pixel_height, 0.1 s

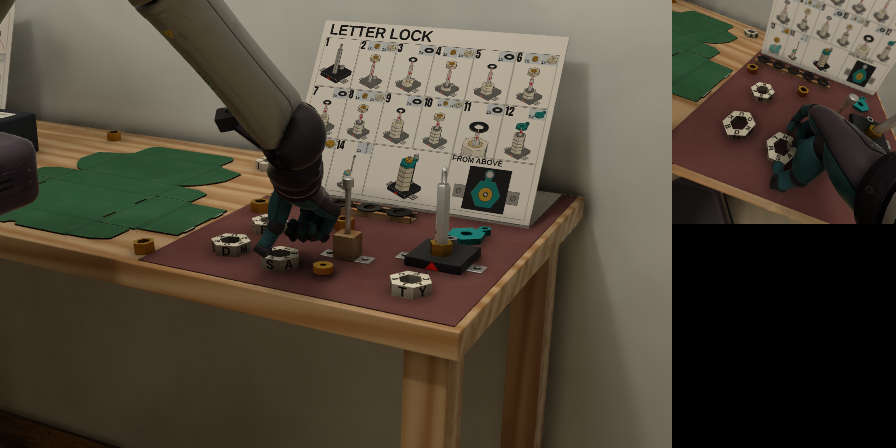R -73 440 1199, -33 93 18, 48 0 88, 35, tips 15 13 110, 15 81 111, 6 44 74, -10 40 66, -21 39 59. Base. Camera 465, 0 32 95, 100 -1 0

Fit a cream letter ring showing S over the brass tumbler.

R278257009500500500499t500500500i500500500m500500500r500500500l500500500 B500500500
